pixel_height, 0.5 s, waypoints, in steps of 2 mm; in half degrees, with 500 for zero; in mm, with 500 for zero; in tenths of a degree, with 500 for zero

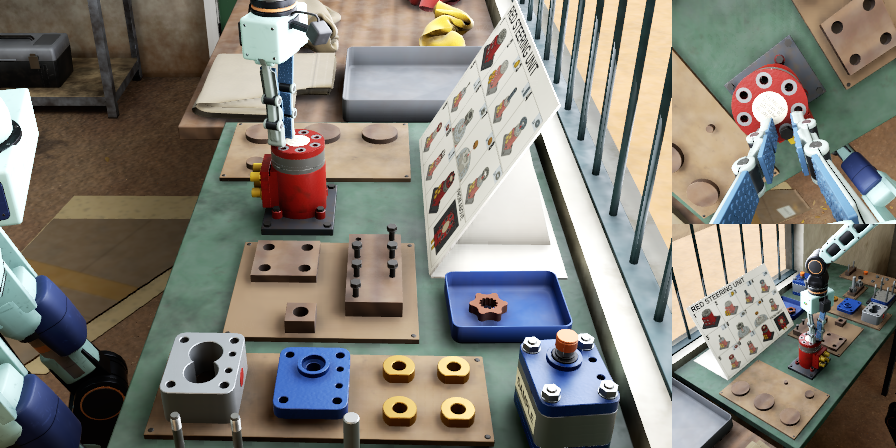R -95 559 1157, 0 100 0, -39 0 -92, 19. Base. Camera 1527, -1 53 85, 100 2 0

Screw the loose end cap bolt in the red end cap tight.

R280126484500363500500 B500500500
